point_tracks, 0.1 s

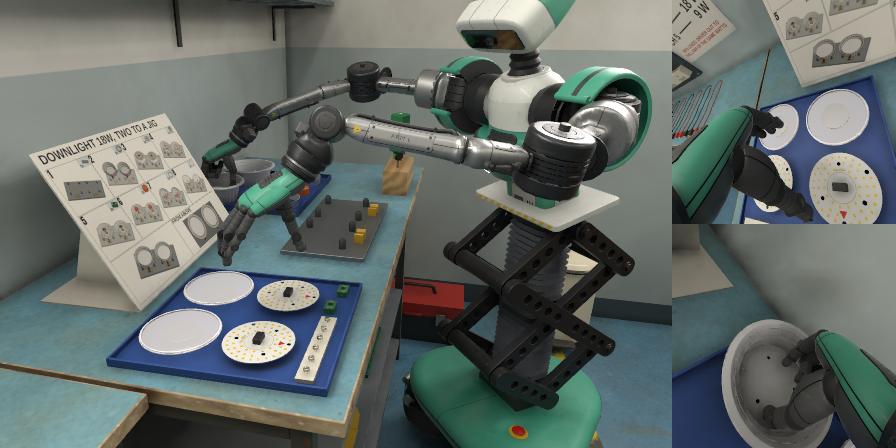R -328 -103 1401, -7 92 38, -98 -1 -18, 37, tips 15 12 125, 15 83 126, 6 44 73, -10 40 66, -21 39 59. L -114 40 806, 0 93 36, 97 -10 24, 96, tips 15 12 123, 21 -106 124, 4 -106 125, -13 -107 122, -28 -104 102. Base. Camera 1229, 0 -93 -36
0: (216.0, 143.2, 1.356)
1: (227.1, 185.9, 1.406)
2: (206.2, 185.5, 1.396)
3: (0.015, 0.012, 0.125)
4: (0.015, 0.083, 0.126)
5: (0.006, 0.044, 0.073)
6: (-0.010, 0.040, 0.066)
7: (-0.021, 0.039, 0.059)
10: (259.0, 175.2, 0.762)
11: (299.1, 244.0, 0.820)
12: (226.3, 251.9, 0.792)
13: (0.015, 0.012, 0.123)
14: (0.021, -0.106, 0.124)
15: (0.004, -0.106, 0.125)
16: (-0.013, -0.107, 0.122)
17: (-0.028, -0.104, 0.102)
base: (0.000, 0.000, 0.000)

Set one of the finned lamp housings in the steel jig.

0: (215.9, 142.5, 1.355)
1: (226.6, 185.2, 1.406)
2: (206.3, 184.8, 1.396)
3: (0.015, 0.008, 0.125)
4: (0.015, 0.086, 0.126)
5: (0.006, 0.044, 0.075)
6: (-0.010, 0.041, 0.066)
7: (-0.021, 0.039, 0.060)
